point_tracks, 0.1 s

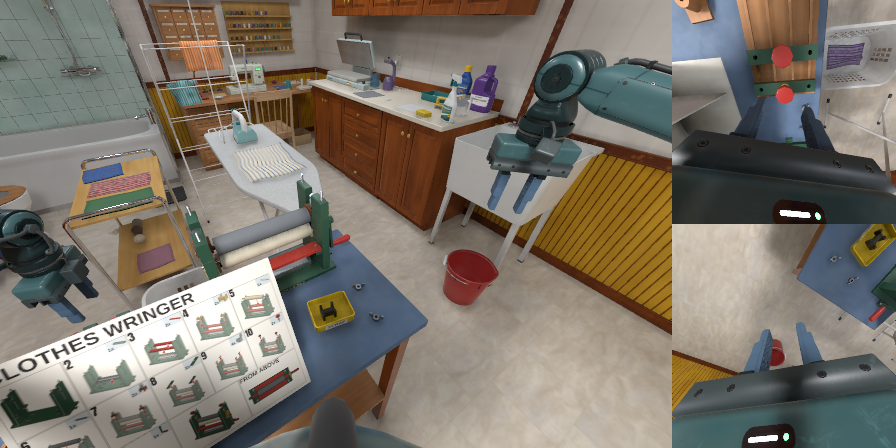R 316 -37 487, -1 79 62, -97 -17 20, 34. L -534 171 554, -1 79 62, -25 -60 76, 51. Base. Camera 625, 0 -79 -62
0: (536.2, 139.4, 0.413)
1: (521.1, 205.2, 0.481)
2: (489.4, 200.8, 0.492)
10: (44.2, 264.8, 0.480)
11: (90.4, 290.4, 0.581)
12: (73.9, 318.6, 0.527)
base: (0.000, 0.000, 0.000)

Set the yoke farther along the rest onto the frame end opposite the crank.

0: (536.2, 139.4, 0.413)
1: (521.1, 205.2, 0.481)
2: (489.4, 200.9, 0.492)
10: (29.3, 284.1, 0.483)
11: (73.5, 307.3, 0.582)
12: (63.8, 335.0, 0.532)
